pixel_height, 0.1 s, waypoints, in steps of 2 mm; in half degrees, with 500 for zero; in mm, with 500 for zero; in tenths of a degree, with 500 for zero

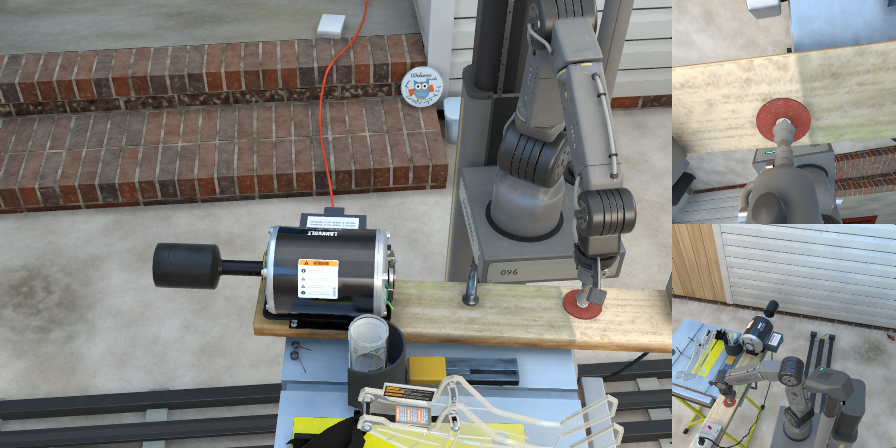R 390 1125 989, 0 100 0, -100 0 -6, 0. Base. Camera 2090, -2 69 72, 100 2 0

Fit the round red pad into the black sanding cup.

R581303476500500500500
